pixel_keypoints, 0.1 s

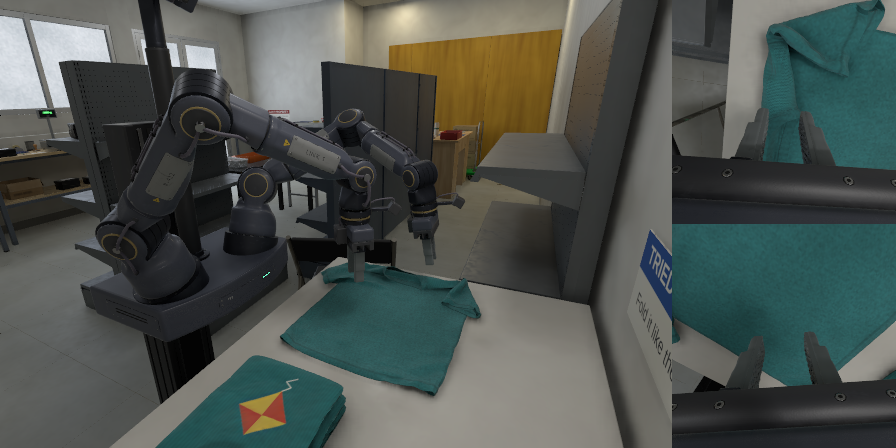R 45 108 814, 2 94 33, 24 32 -92, 39. L 253 90 960, 19 95 24, -40 30 -87, 30. Base. Camera 1302, -3 -94 -33

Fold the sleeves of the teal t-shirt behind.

R520502455515570457526588457 L583485500585555504589543503 B500500500
